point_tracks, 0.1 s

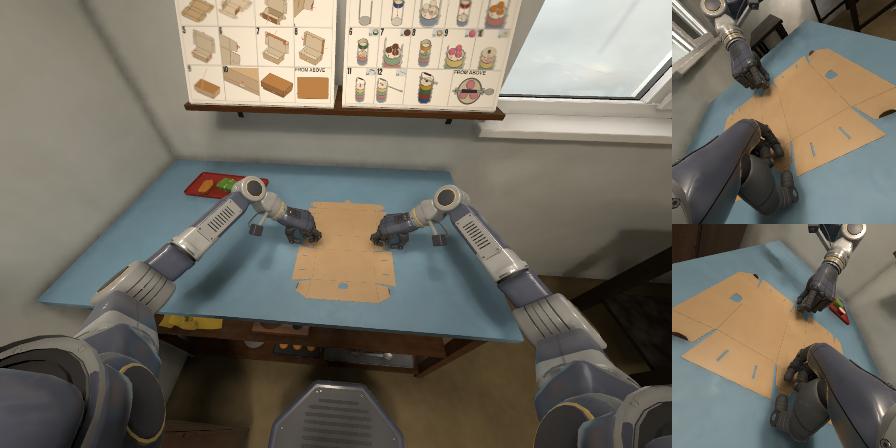R 156 72 701, -6 66 75, -98 -17 7, 10, tips 17 29 106, 17 65 108, 6 43 74, -10 40 66, -22 39 60. L -97 59 712, 6 67 74, -100 6 3, 10, tips 18 -29 107, 18 -65 108, 6 -43 74, -10 -40 66, -21 -39 59. Base. Head 4 48. Camera 575, 0 -67 -74
0: (395.2, 220.2, 0.611)
1: (389.8, 246.8, 0.700)
2: (380.3, 245.1, 0.702)
3: (0.017, 0.029, 0.106)
4: (0.017, 0.065, 0.108)
5: (0.006, 0.043, 0.074)
6: (-0.010, 0.040, 0.066)
7: (-0.022, 0.039, 0.060)
10: (297.6, 215.4, 0.623)
11: (299.8, 241.9, 0.712)
12: (309.2, 241.4, 0.711)
13: (0.018, -0.029, 0.107)
14: (0.018, -0.065, 0.108)
15: (0.006, -0.043, 0.074)
16: (-0.010, -0.040, 0.066)
17: (-0.021, -0.039, 0.059)
base: (0.000, 0.000, 0.000)
head: (0.071, 0.836)

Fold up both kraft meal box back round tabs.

0: (395.1, 220.3, 0.616)
1: (389.5, 246.5, 0.705)
2: (380.0, 244.5, 0.707)
6: (-0.010, 0.040, 0.065)
7: (-0.021, 0.039, 0.060)
10: (297.6, 215.2, 0.628)
11: (300.1, 241.5, 0.717)
12: (309.5, 240.7, 0.717)
